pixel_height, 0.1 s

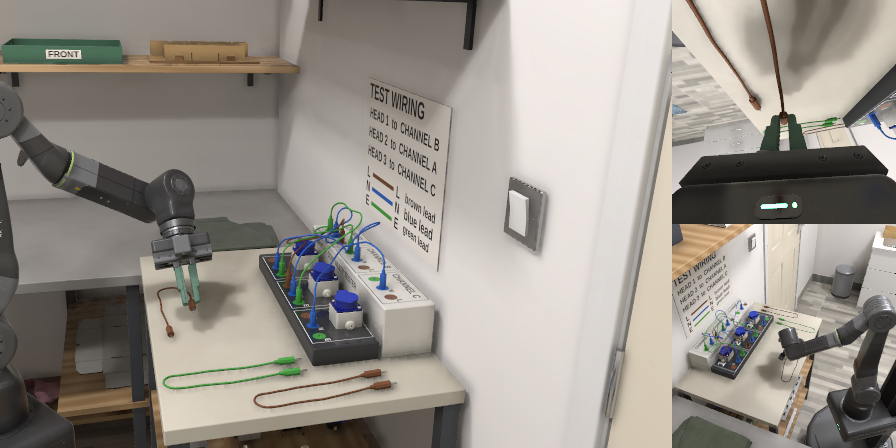R -256 573 1262, 27 77 -58, 95 -11 29, 11. Base. Camera 636, 1 31 95, 100 -4 0

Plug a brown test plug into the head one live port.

R199274097527506484489 B500500500
